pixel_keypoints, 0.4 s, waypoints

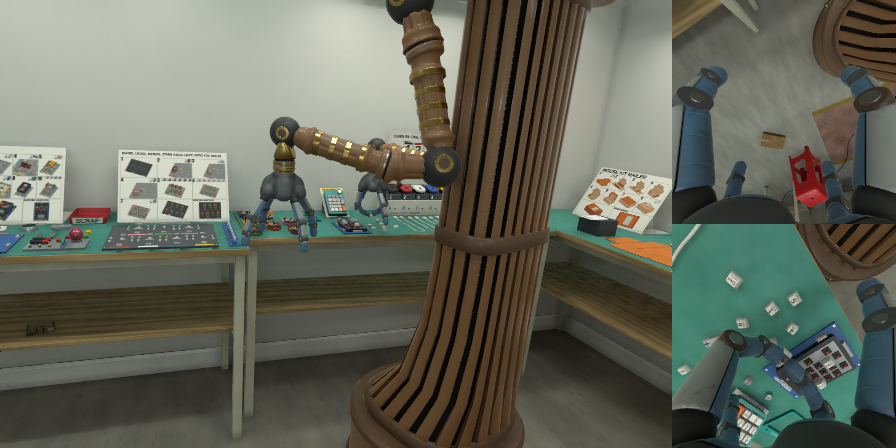R 146 -37 1966, -7 97 25, -91 4 -42, 9, tips 0 -15 164, 126 0 171, 0 14 164, -128 0 171. L -152 32 1292, -7 97 25, 78 -10 62, 195, tips 0 110 179, 110 0 179, 0 -110 179, -110 0 179. Base. Camera 1276, 7 -97 -25

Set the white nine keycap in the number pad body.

R521446488520488486517489489t500504498i500500500m500494496r501500500 L446453501 B500500500
